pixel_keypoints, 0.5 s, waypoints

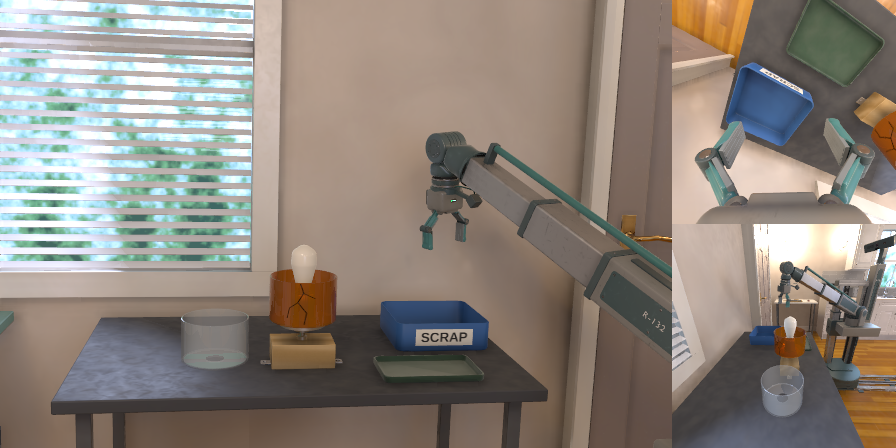R 251 49 1764, 2 97 23, -79 16 -60, 96. Base. Camera 561, 3 -99 -15

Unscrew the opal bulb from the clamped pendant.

R543442485567523455518517511 B500500500
